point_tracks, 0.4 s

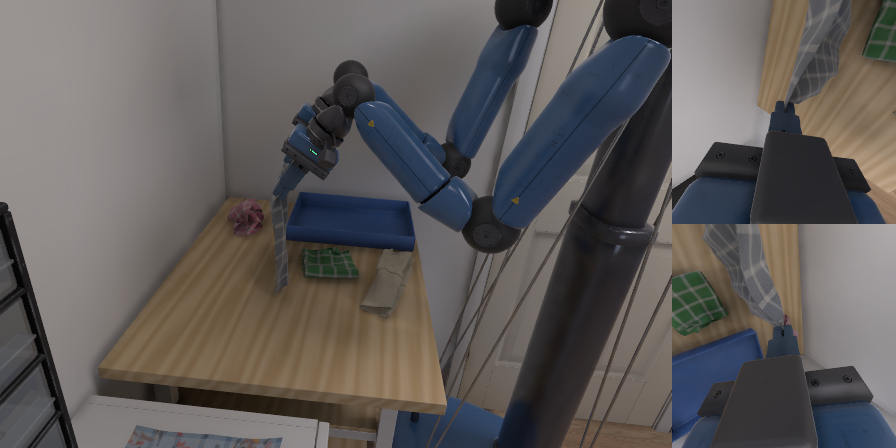R -104 -151 1024, -61 72 33, -79 -55 -26, 3. L -105 -65 851, -60 69 39, 80 54 28, 2. Base. Camera 583, 6 -90 -44
0: (321.0, 116.1, 0.984)
1: (293.9, 160.5, 1.027)
2: (285.9, 154.7, 1.021)
10: (317.4, 141.2, 0.804)
11: (285.3, 192.2, 0.854)
12: (275.8, 185.9, 0.848)
base: (0.000, 0.000, 0.000)

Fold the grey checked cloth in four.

0: (319.9, 120.6, 0.989)
1: (293.7, 165.0, 1.033)
2: (285.3, 159.2, 1.027)
10: (316.4, 146.6, 0.809)
11: (285.2, 197.8, 0.858)
12: (275.1, 191.0, 0.851)
